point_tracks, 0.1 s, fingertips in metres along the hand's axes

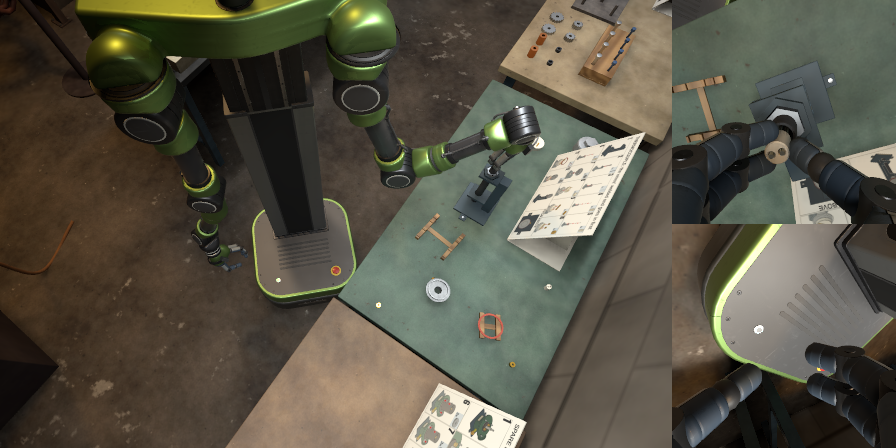R -394 147 1665, 54 22 82, 43 -90 -5, 29, tips 0 -24 145, 12 23 147, -12 23 146. L 492 -185 1204, -10 38 92, 87 -41 27, 6, tips 0 11 146, 12 -12 147, -12 -12 146. Base. Camera 2042, -2 -40 -92
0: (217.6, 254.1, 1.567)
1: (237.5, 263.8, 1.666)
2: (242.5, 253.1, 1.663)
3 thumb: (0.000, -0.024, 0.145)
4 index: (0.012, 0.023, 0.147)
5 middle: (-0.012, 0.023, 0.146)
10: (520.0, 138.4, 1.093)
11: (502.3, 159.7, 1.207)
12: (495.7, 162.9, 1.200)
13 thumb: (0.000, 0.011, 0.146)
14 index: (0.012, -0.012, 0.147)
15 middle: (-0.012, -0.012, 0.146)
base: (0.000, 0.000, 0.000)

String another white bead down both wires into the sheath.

0: (217.6, 254.1, 1.567)
1: (237.6, 263.7, 1.666)
2: (242.5, 253.2, 1.663)
4 index: (0.012, 0.023, 0.146)
10: (518.3, 140.6, 1.103)
11: (500.2, 161.8, 1.216)
12: (495.1, 164.3, 1.211)
13 thumb: (0.000, 0.005, 0.144)
14 index: (0.012, -0.006, 0.144)
15 middle: (-0.012, -0.008, 0.145)
